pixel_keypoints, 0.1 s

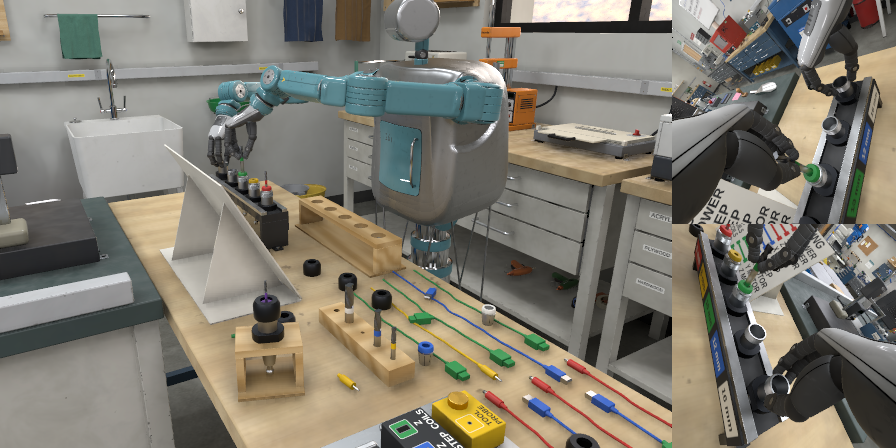R -343 -189 1643, 1 94 34, -37 32 -87, 22, tips 16 29 124, 24 66 125, 6 66 124. L -258 -191 1484, -2 95 31, 99 5 -9, 2, tips 16 -38 124, 24 -54 125, 7 -54 125. Base. Camera 521, 0 -94 -34

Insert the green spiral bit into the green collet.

R384351501390408498385411505t502524492i498487496m500488495 L405335503408401503404400503t501495498i499502499m500503499 B500500500
